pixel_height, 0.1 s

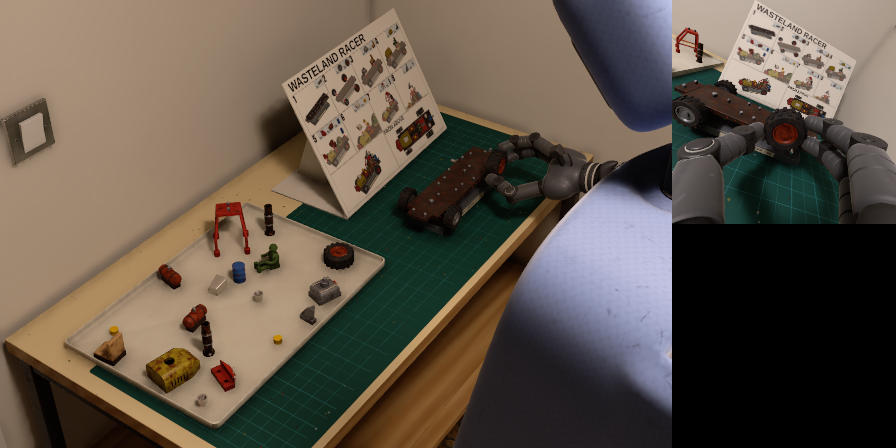R 321 1049 1610, -77 24 59, 49 -37 79, 48, tips 0 -35 176, 15 35 178, -15 35 178. Base. Camera 1151, -1 59 80, 100 1 0

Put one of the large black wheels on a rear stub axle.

R511176066499505506485t500521494i500482496m500484496 B500500500
